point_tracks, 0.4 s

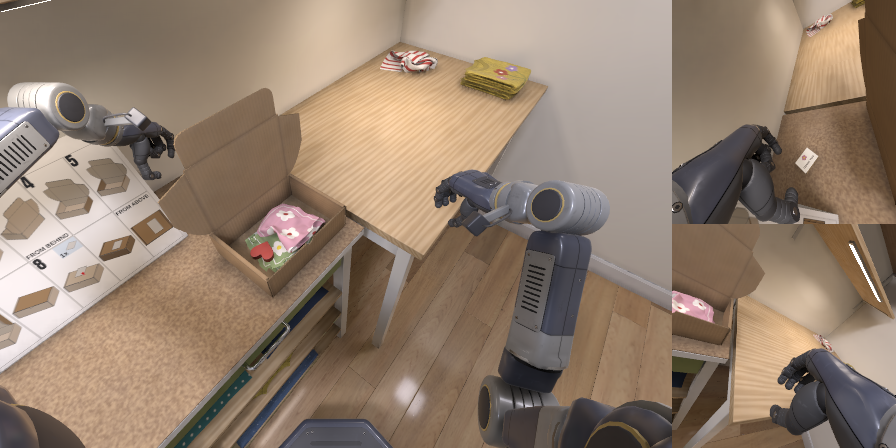R 225 -25 625, -9 43 90, -34 -86 38, 30, tips 14 24 124, 21 69 125, 4 69 126, -13 70 121, -28 72 109. L -373 -126 679, 7 64 77, -10 77 -63, 33, tips 15 -14 113, 15 -80 113, 7 -44 73, -10 -40 65, -21 -39 59. Base. Head 0 51. Camera 1426, 0 -63 -78
0: (476.3, 177.3, 0.518)
1: (452.5, 221.5, 0.616)
2: (440.6, 200.4, 0.635)
3: (0.014, 0.024, 0.124)
4: (0.021, 0.069, 0.125)
5: (0.004, 0.069, 0.126)
6: (-0.013, 0.070, 0.121)
7: (-0.028, 0.072, 0.109)
10: (133.4, 116.3, 0.587)
11: (159.1, 173.7, 0.662)
12: (170.0, 157.8, 0.696)
13: (0.015, -0.014, 0.113)
14: (0.015, -0.080, 0.113)
15: (0.007, -0.044, 0.073)
16: (-0.010, -0.040, 0.065)
17: (-0.021, -0.039, 0.059)
base: (0.000, 0.000, 0.000)
head: (-0.001, 0.891)

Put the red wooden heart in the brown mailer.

0: (476.5, 177.3, 0.517)
1: (452.6, 221.4, 0.616)
2: (440.7, 200.4, 0.635)
3: (0.015, 0.024, 0.124)
5: (0.004, 0.069, 0.125)
7: (-0.027, 0.072, 0.109)
10: (154.9, 119.0, 0.649)
11: (177.0, 171.1, 0.725)
12: (184.8, 155.9, 0.760)
13: (0.015, -0.012, 0.112)
14: (0.015, -0.082, 0.113)
15: (0.007, -0.044, 0.074)
16: (-0.010, -0.040, 0.066)
17: (-0.021, -0.039, 0.060)
head: (-0.001, 0.888)
